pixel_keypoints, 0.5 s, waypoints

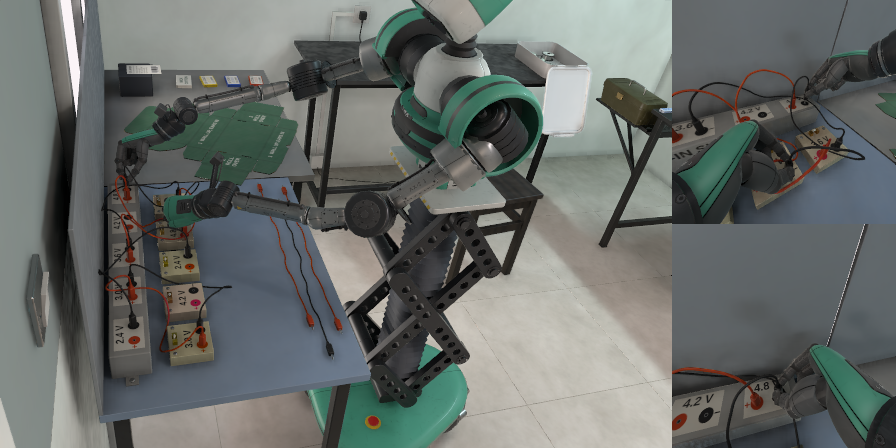R -531 -123 1560, -23 97 -2, -97 -22 11, 1, tips 16 35 124, 17 57 125, 6 45 63, -10 43 56, -22 42 51. L -379 -24 1518, -16 25 96, 99 3 16, 1, tips 15 -35 124, 16 -58 126, 6 -44 66, -10 -42 59, -22 -41 54. Base. Camera 972, 12 -81 -58

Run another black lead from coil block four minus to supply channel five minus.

R302361502294431503290429502t502511497i501490496m500500500r500500500l501499501 L342466502349487501343487502t502491497i502509497m500500500r500500499l500500499 B500500500
